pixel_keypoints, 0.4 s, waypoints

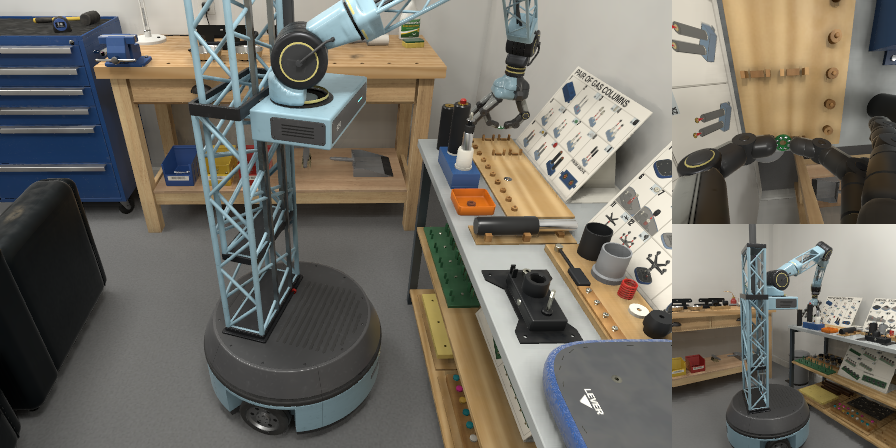R 556 -328 1630, -6 83 55, -99 -9 4, 15, tips 0 -21 157, 30 113 166, 0 17 160, -30 113 166. Base. Camera 1450, 1 -84 -55

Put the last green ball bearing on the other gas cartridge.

R673264395667324398659321404t500501500i500500500m500498499r500500500 B500500500
